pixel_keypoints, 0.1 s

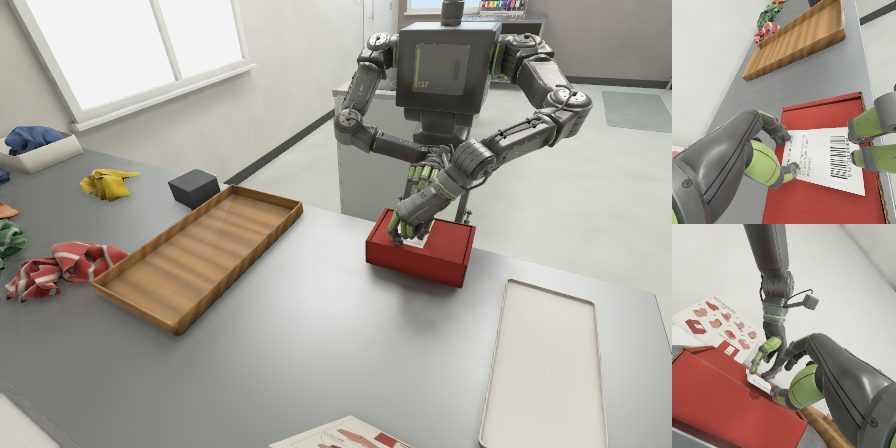R 224 -61 849, -36 88 -31, -23 -41 -88, 32, tips 15 23 124, 24 70 125, 6 70 125, -10 41 66, -22 39 59. L 174 30 780, 4 80 60, 99 -9 6, 35, tips 17 -21 124, 24 -71 125, 7 -72 125, -10 -40 64, -22 -39 58. Base. Camera 1450, -6 -80 -60

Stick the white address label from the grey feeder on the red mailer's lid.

R598407499586472503586456495t500500500i500500500m500500499r500500500l500500500 L578460509585521508562525508t498499500i500500500m500500501r500500500l500500500 B500500500
